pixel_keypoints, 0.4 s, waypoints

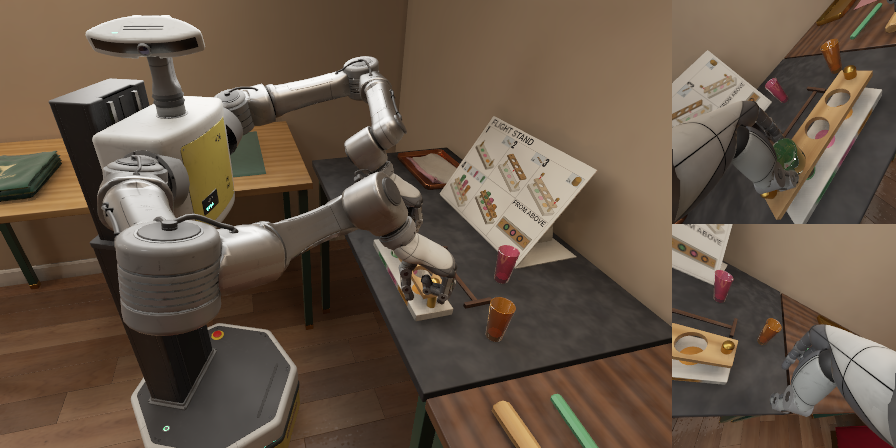R 171 135 771, 0 84 54, 98 10 -15, 25, tips 14 21 134, 16 79 136, 7 47 80, -11 44 71. L 169 14 1037, 0 84 54, -98 -11 17, 27, tips 13 -18 134, 17 -76 135, 7 -48 68, -11 -47 60. Base. Camera 670, 0 -84 -54

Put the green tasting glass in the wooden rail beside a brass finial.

R596528500t500500500i500500500m500500500r500500500 L569445501553506502575509500t500503500i500496500m500500500r500501500 B500500499
